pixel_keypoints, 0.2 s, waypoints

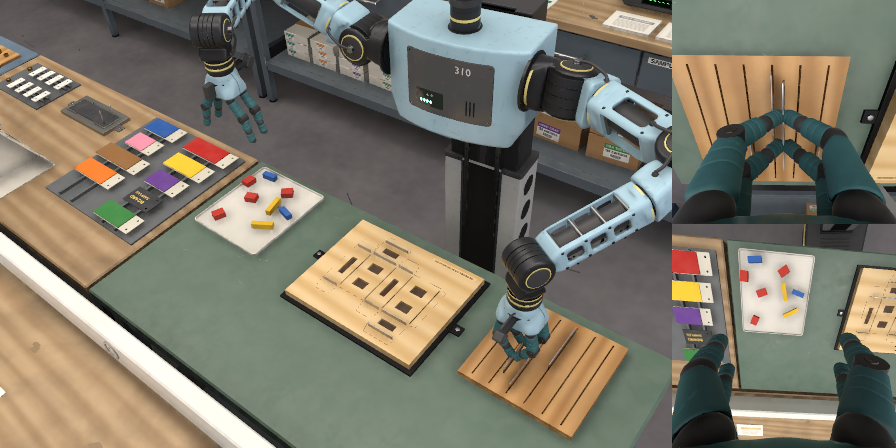R -220 -216 1488, 10 73 68, 81 34 -48, 112, tips 19 -66 131, 19 66 131, -19 66 131, -19 -66 131. L 336 224 1263, 11 72 68, -76 -38 53, 0, tips 18 5 131, 19 -7 131, -19 -6 130, -19 5 130. Base. Camera 1124, -10 -73 -68

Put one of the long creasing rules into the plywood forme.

R386278500376338500421362500 L650592531643650530652657530t500477486i500533475m500532477r500471479
